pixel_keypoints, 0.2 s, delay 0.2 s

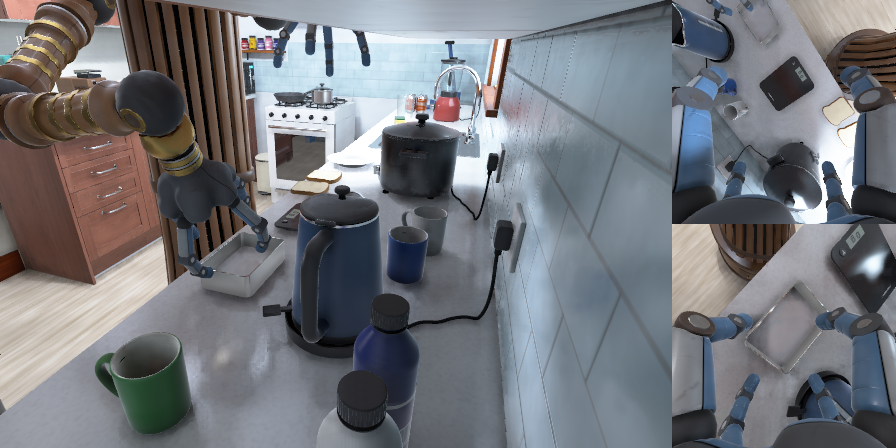R -206 26 707, 12 65 75, 95 15 -29, 123, tips 0 -71 179, 72 0 179, 0 71 179, -72 0 179. L -36 -400 925, -2 98 17, -98 -5 17, 195, tips 0 110 179, 110 0 179, 0 -110 179, -110 0 179. Camera 434, 1 -90 -43

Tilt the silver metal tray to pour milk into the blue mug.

R377484565368539551431558554t500500500i500500499m500500499r500500499 L485176500442256500528253500
